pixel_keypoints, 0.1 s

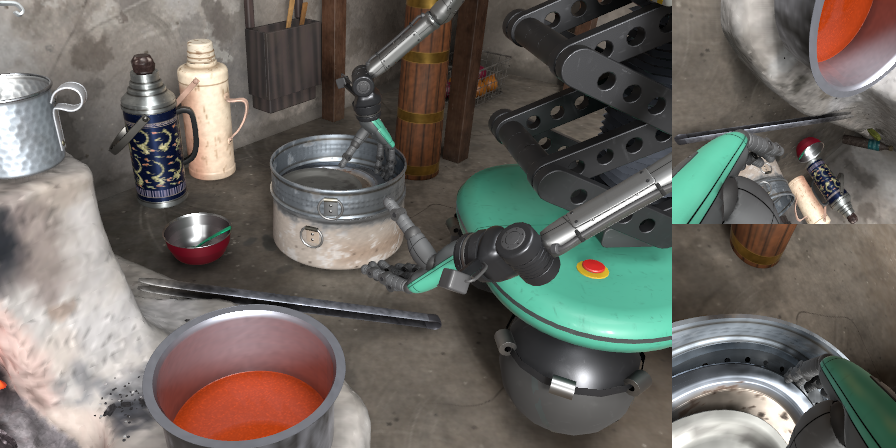R 63 -134 1454, -37 88 29, 80 14 59, 96, tips 15 -12 123, 21 100 126, 4 106 125, -12 107 121, -28 101 104. L 63 21 856, -66 -53 53, 20 -81 -55, 96, tips 15 12 123, 21 -105 124, 4 -106 126, -12 -107 122, -28 -105 102. Camera 668, 1 -86 -51

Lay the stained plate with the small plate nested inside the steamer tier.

R544340497506402496543417497t500500500i500494501m500501500r499500500l499503498 L607594500553472501534565498t500500500i500499500m500500500r500500500l500500500
